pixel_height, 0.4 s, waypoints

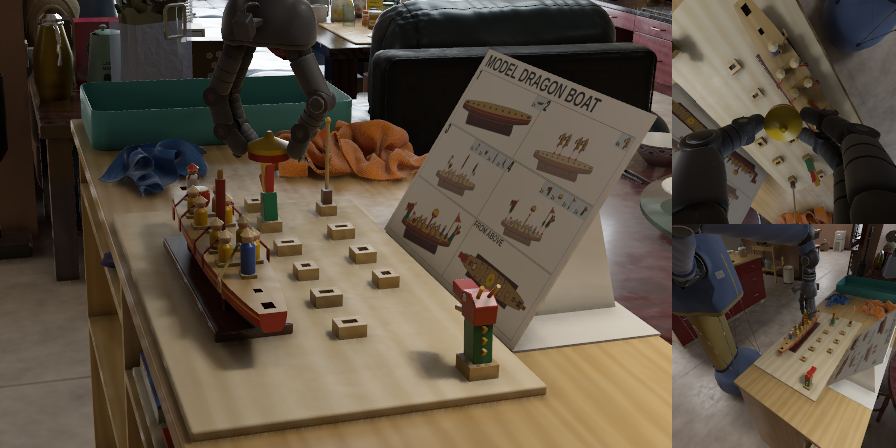R -72 318 1229, -1 100 0, -93 -1 37, 44, tips 0 -36 176, 15 30 178, -15 30 178. Camera 525, 1 32 95, 100 -2 0

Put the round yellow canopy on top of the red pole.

R220136203500499501485t500508498i500495499m500495499
